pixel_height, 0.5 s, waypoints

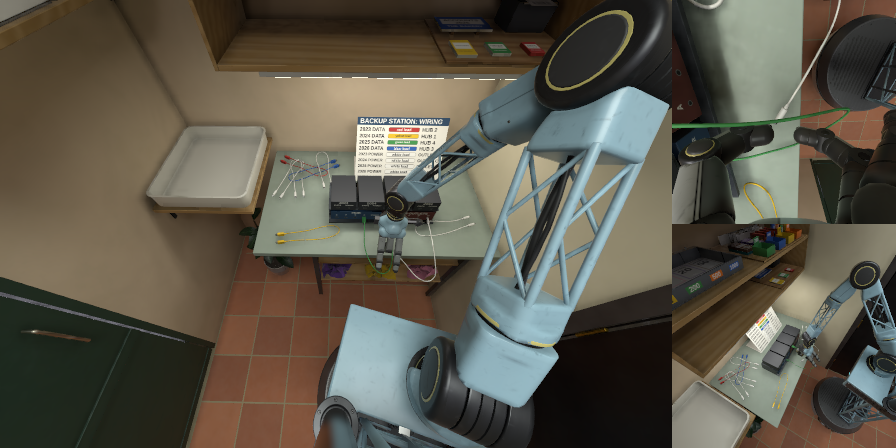R 201 828 467, 0 100 0, -10 0 -99, 23, tips 0 -25 158, 30 125 157, 0 22 160, -30 120 161. Base. Camera 896, 0 83 55, 100 0 0

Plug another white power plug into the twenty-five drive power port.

R382248000500499500499t500500500i500500501m500500500r500504496 B500500500
